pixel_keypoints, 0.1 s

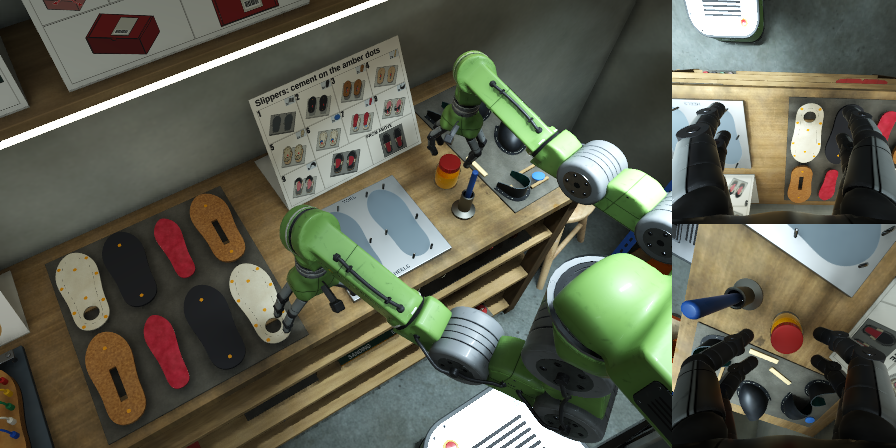R 286 -175 1373, 1 54 84, -88 -40 26, 66, tips 18 -41 147, 18 41 147, -18 41 147, -18 -41 147. L -39 150 1094, 1 54 84, -86 44 -27, 126, tips 18 74 147, 18 -74 147, -18 -74 147, -18 74 147. Base. Camera 1192, 0 -54 -84

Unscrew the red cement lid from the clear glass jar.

R626340499634402499599381500t500499500i500500500m500500500r500500500 L477570500446641500511588500 B500500500
